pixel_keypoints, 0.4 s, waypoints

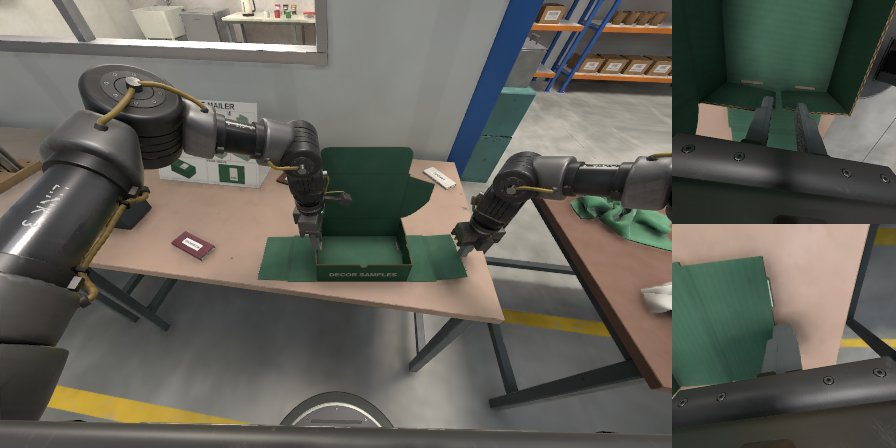R 373 84 709, 1 63 78, 100 -8 5, 0. L -52 46 665, 6 71 70, -10 70 -70, 26. Base. Head 1 48. Camera 609, 0 -67 -74

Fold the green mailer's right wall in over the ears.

R647506431619531465628531463 L474480520479538514482516521 B500500500
